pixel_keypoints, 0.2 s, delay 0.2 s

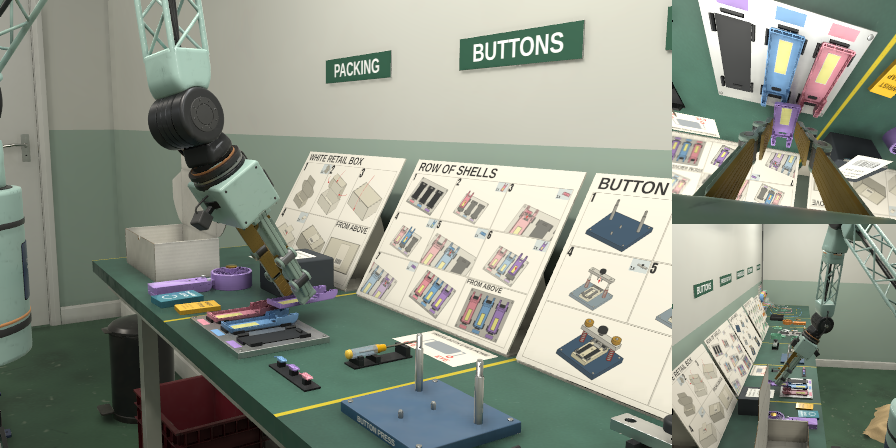R -74 105 1190, 45 78 45, -59 -12 80, 44. Camera 1142, 0 -99 -15

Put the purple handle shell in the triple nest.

R398523419445616419431605417
